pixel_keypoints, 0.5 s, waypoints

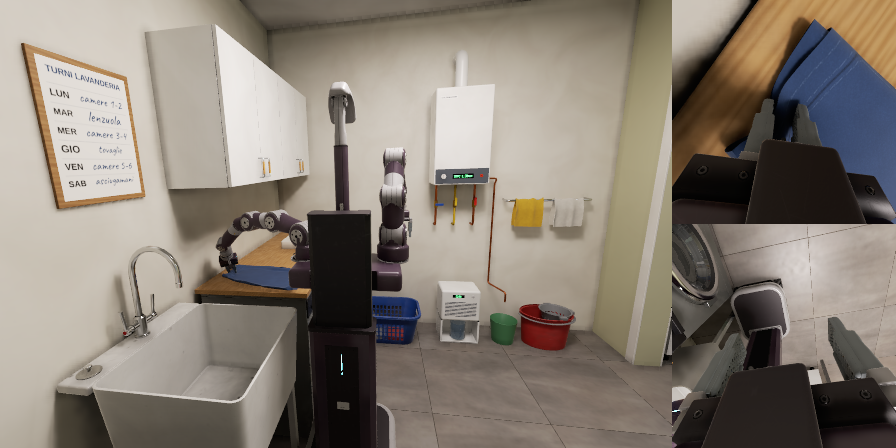R 322 53 1528, 4 98 20, 99 -1 -16, 94. L -605 273 1753, -2 74 67, 95 -19 24, 24. Base. Camera 1484, -3 -98 -19

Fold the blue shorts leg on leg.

R562479501 L393549502400568500395569503 B500501500
